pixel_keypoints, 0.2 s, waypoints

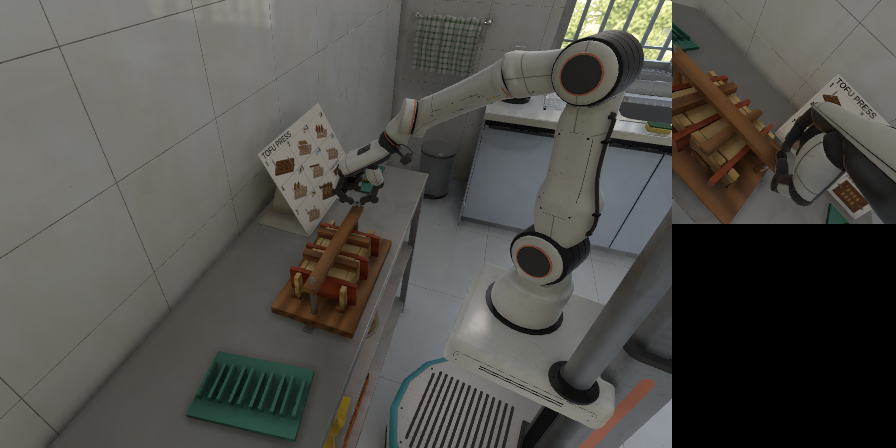R 59 -59 1117, 0 78 63, -99 -7 9, 5, tips 24 46 155, 26 83 157, 9 63 94, -14 59 84, -30 57 77. Base. Camera 799, 0 -78 -63

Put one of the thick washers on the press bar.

R520417504521470504516470503t500503499i500497499m500500500r500500500l501500500 B500500500
